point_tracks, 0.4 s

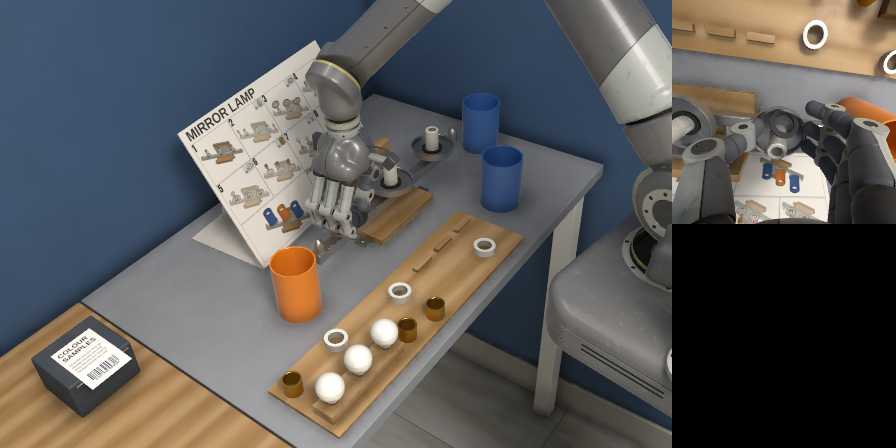R 27 -20 1362, 9 78 61, -58 54 -61, 52, tips 0 -39 176, 30 36 178, 0 37 178, -30 37 178. Base. Camera 948, -9 -78 -62
0: (344.8, 156.6, 1.289)
1: (361.1, 201.5, 1.384)
2: (338.6, 222.7, 1.340)
3: (0.000, -0.039, 0.176)
4: (0.030, 0.036, 0.178)
5: (0.000, 0.037, 0.178)
6: (-0.030, 0.037, 0.178)
base: (0.000, 0.000, 0.000)

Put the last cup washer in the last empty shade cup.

0: (344.8, 156.7, 1.289)
1: (362.1, 202.0, 1.383)
2: (337.6, 222.4, 1.342)
4: (0.030, 0.037, 0.178)
